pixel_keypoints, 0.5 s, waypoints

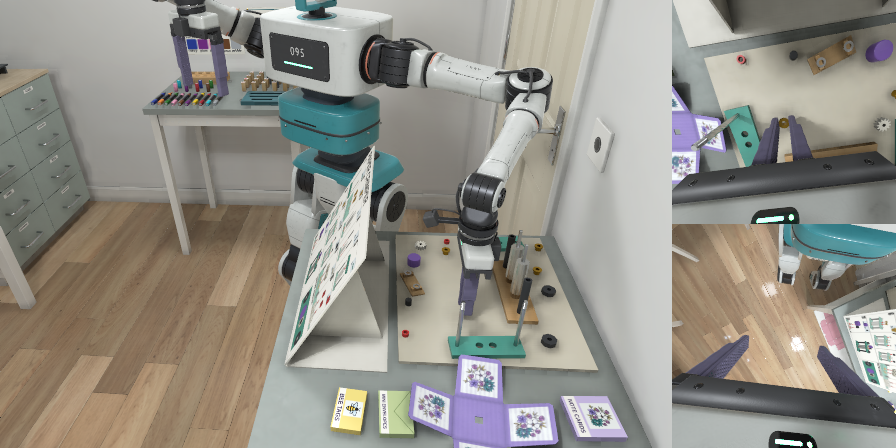R -318 -336 1213, 3 84 55, 76 33 -56, 128. L 261 162 1009, 3 84 55, 10 -55 83, 18. Base. Camera 1539, -3 -84 -55

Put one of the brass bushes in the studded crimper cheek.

L670565398658634403661651408 B500500500
